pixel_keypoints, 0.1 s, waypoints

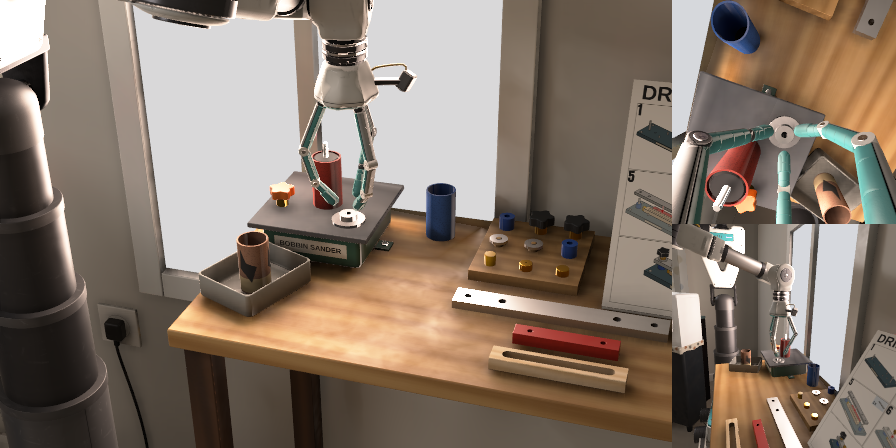R 19 -39 1508, 3 88 47, -51 42 -75, 29, tips 0 -21 200, 18 10 200, -18 11 199. Camera 777, -3 -88 -47

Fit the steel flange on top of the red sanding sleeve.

R510346502522452503503475500t500500500i500500501m500500500
